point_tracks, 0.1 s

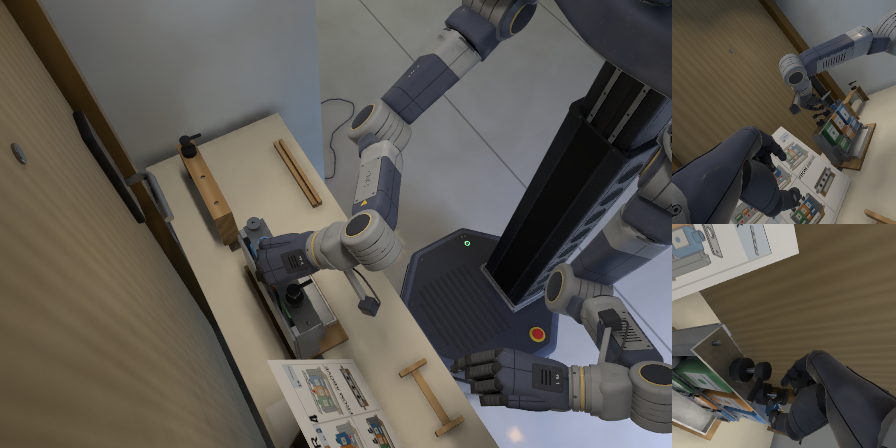R -101 65 932, -26 -8 96, -90 38 -21, 22, tips 15 21 124, 15 73 125, 6 44 74, -10 41 64, -21 39 58. L 203 224 798, -56 32 77, 81 42 42, 26, tips 15 -18 125, 15 -76 125, 6 -43 74, -10 -40 66, -21 -39 60. Base. Camera 1058, -1 -50 -87
0: (289.2, 271.5, 0.816)
1: (288.2, 255.4, 0.936)
2: (265.8, 265.0, 0.927)
3: (0.015, 0.021, 0.124)
4: (0.015, 0.073, 0.125)
5: (0.006, 0.044, 0.074)
6: (-0.010, 0.041, 0.064)
7: (-0.021, 0.039, 0.058)
10: (539.7, 364.1, 0.706)
11: (481.9, 377.9, 0.807)
12: (460.2, 368.7, 0.788)
13: (0.015, -0.018, 0.125)
14: (0.015, -0.076, 0.125)
15: (0.006, -0.043, 0.074)
16: (-0.010, -0.040, 0.066)
17: (-0.021, -0.039, 0.060)
base: (0.000, 0.000, 0.000)

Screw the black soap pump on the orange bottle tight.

0: (290.1, 276.5, 0.811)
1: (289.0, 259.6, 0.931)
2: (266.5, 269.4, 0.922)
6: (-0.010, 0.041, 0.065)
7: (-0.021, 0.039, 0.060)
10: (539.6, 364.1, 0.706)
11: (481.9, 378.1, 0.808)
12: (460.1, 368.7, 0.788)
13: (0.015, -0.019, 0.125)
14: (0.015, -0.075, 0.125)
17: (-0.021, -0.038, 0.059)
